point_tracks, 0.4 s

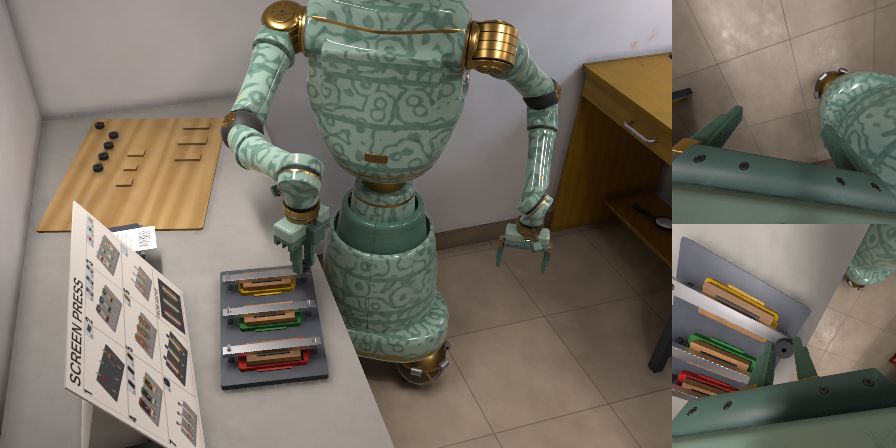R -65 79 1330, 0 79 61, 65 -46 61, 25. L 512 113 1836, 0 79 61, -97 -14 19, 110. Base. Camera 1744, 0 -79 -61
0: (300.9, 214.4, 1.257)
1: (294.9, 267.8, 1.317)
2: (309.9, 256.8, 1.344)
10: (527.3, 229.7, 1.763)
11: (495.8, 260.2, 1.848)
12: (543.9, 267.4, 1.824)
base: (0.000, 0.000, 0.000)

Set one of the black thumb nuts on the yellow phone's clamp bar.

0: (300.8, 215.7, 1.260)
1: (293.8, 264.9, 1.329)
2: (311.2, 262.1, 1.336)
